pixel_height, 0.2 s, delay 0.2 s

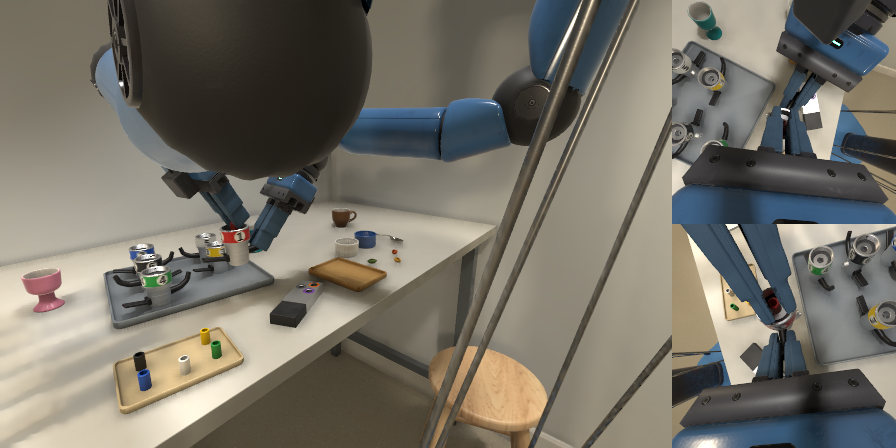R -130 162 519, -48 81 -34, -58 0 81, 10. L -161 114 497, 32 83 46, 82 0 -57, 11. Camera 275, 0 25 97, 100 0 0

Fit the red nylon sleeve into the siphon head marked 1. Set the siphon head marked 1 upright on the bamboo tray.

R259239113500500500490 L234216159502500497489
